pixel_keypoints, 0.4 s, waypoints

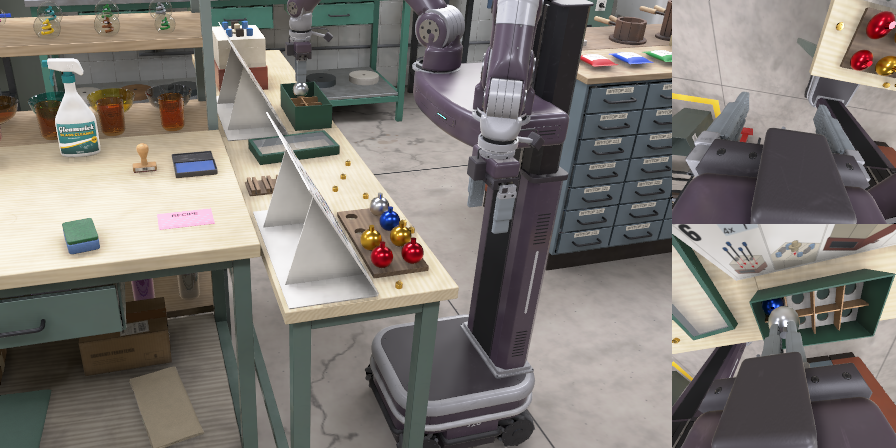R -113 -465 2216, -2 87 49, -27 -48 84, 11. L 284 -21 1304, -2 87 49, -27 -48 84, 94. Base. Camera 841, 2 -87 -49

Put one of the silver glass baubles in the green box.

R462222512463279514461275511 L658395500 B500500500
